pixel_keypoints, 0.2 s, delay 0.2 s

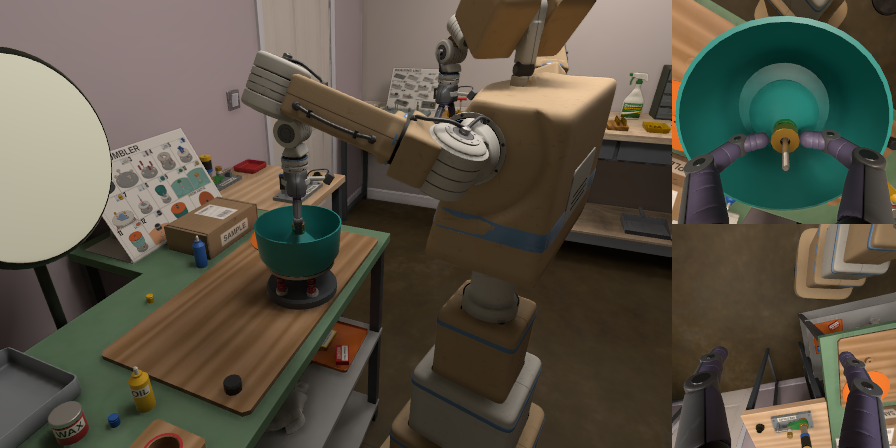R 328 -275 1302, 1 90 44, -62 36 -70, 126, tips 0 -74 146, 0 74 147. L -90 10 1013, 1 90 44, 11 44 -89, 31, tips 0 24 130, 0 -24 131. Base. Camera 1495, -1 -90 -45

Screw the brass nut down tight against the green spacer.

R609305500 L459435499464511505459500496t500499500i500504500 B500500500
